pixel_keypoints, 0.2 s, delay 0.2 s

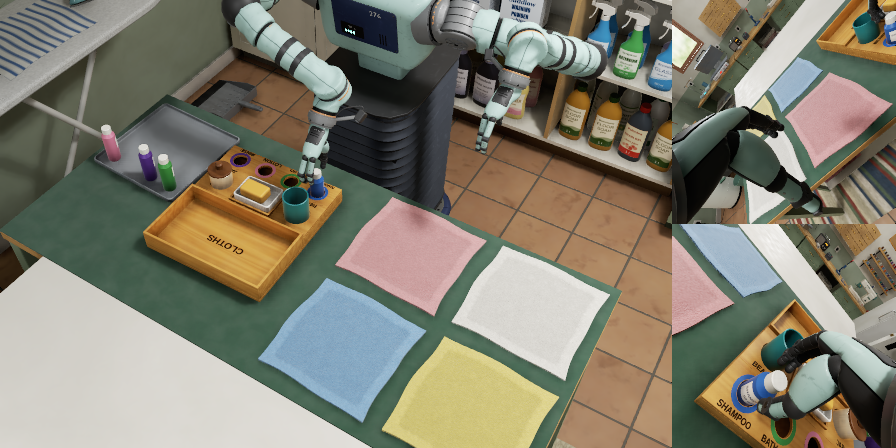R -46 -119 1760, 2 67 74, -52 64 -57, 46, tips 13 10 104, 18 68 105, 3 68 106. L 332 -193 1645, 2 67 74, 53 -64 56, 81, tips 13 10 103, 18 -89 104, 3 -89 105. Base. Camera 1333, -2 -67 -74

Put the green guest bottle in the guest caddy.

R477355493488400495471429492t500500500i500500500m500500500 L660299500 B500500500
